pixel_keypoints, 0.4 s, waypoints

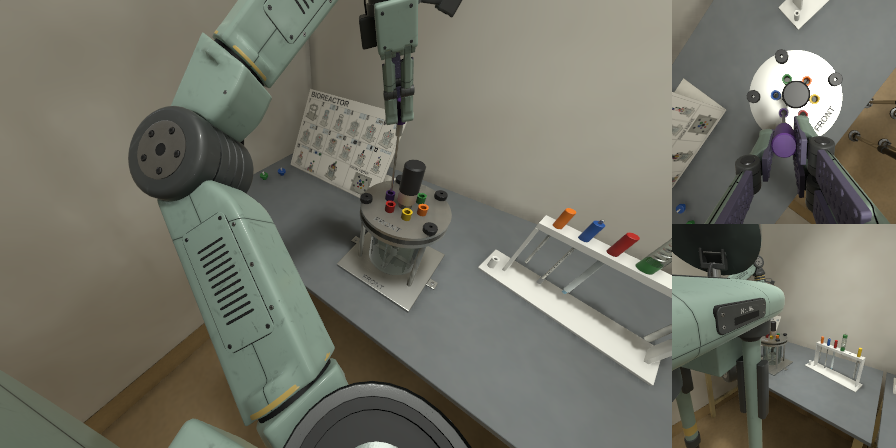R 107 -199 430, 22 66 71, -6 74 -67, 17. Base. Head 22 45. Camera 1350, 0 -71 -70

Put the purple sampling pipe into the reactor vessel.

R559207526561329506562336532 B500500500
